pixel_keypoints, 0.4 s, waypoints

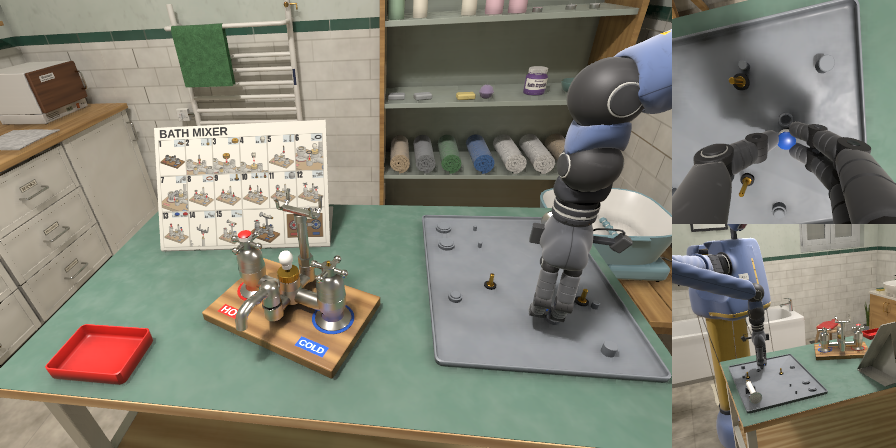R 371 137 689, 6 84 54, -39 52 -76, 13, tips 0 -18 176, 15 16 177, -15 18 178. Base. Camera 552, -6 -84 -54

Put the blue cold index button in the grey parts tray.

R724535501707610495706621509t500512495i500494499m500489496 B500500500
